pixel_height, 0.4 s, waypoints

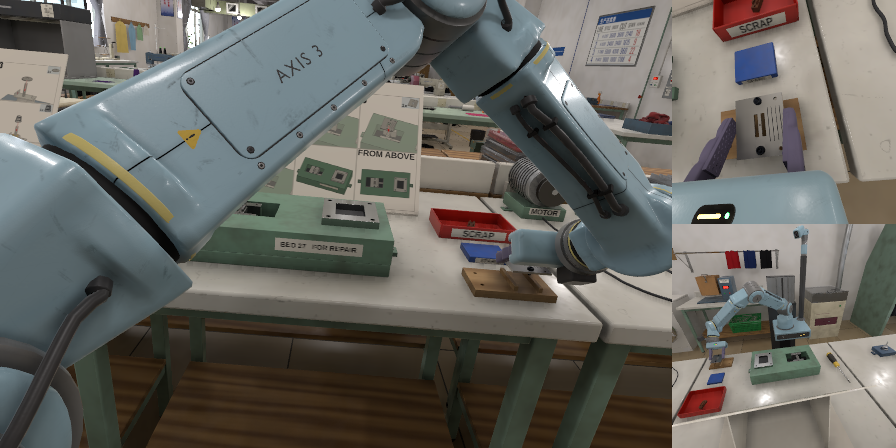R 329 245 550, 2 59 81, 100 0 -2, 55. Base. Camera 298, 3 36 93, 100 -8 0

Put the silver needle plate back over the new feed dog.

R496220102500500500491 B500500500
